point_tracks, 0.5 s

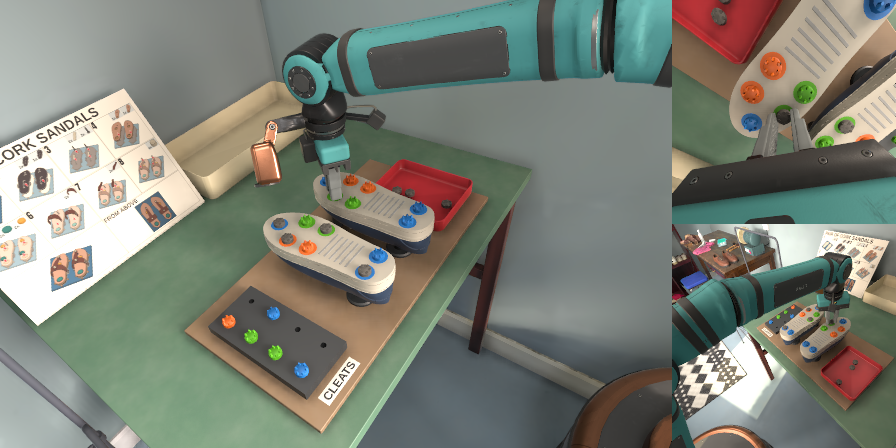R -4 -65 795, 10 73 67, 26 64 -73, 19. Camera 610, -10 -73 -67
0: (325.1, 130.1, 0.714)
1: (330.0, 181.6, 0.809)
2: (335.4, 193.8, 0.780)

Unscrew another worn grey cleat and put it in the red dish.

0: (326.1, 129.1, 0.713)
1: (331.6, 183.7, 0.801)
2: (335.4, 189.7, 0.787)
